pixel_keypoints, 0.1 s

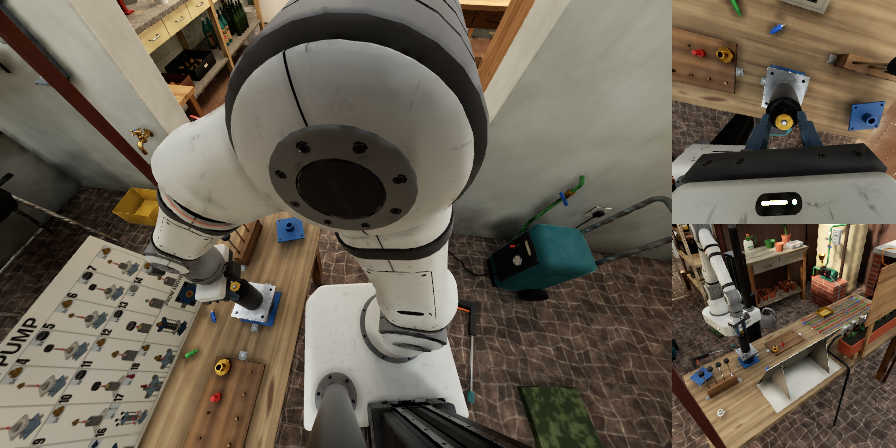R -250 153 549, 0 52 85, -17 -84 52, 38. Base. Camera 788, 0 -52 -85

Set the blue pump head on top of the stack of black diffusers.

R374566500397613495398572504 B500500500
